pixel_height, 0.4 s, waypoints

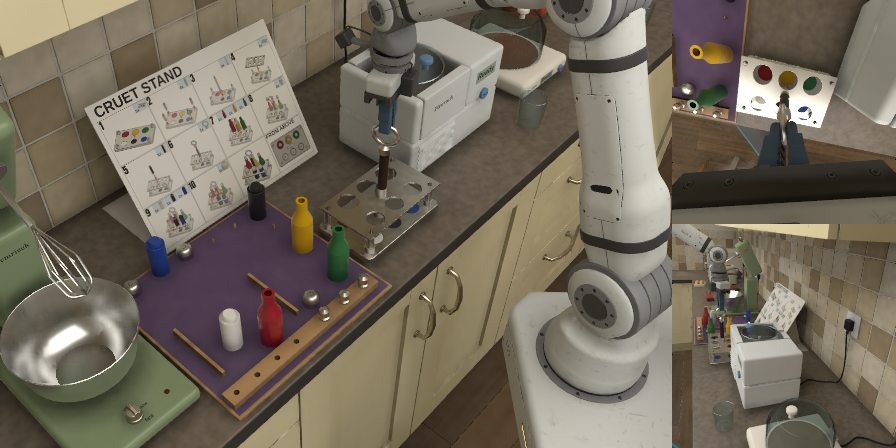R 99 777 1032, 1 100 -1, 42 1 91, 7. Base. Camera 1011, 1 70 71, 100 -1 0

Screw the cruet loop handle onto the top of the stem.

R386124233500500500493 B500500500
